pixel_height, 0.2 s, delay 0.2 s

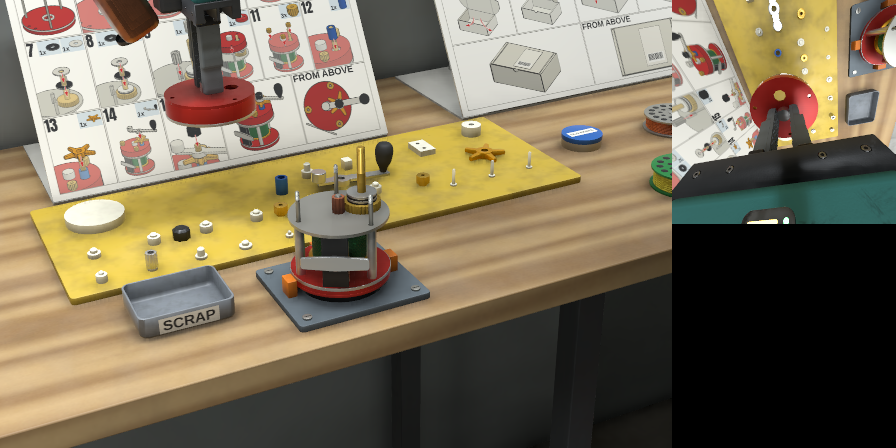R -144 362 1053, 1 100 0, 41 -1 -91, 17. Base. Camera 515, -1 45 89, 100 3 0

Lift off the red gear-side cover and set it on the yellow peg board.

R205145071500500500492 B500500500
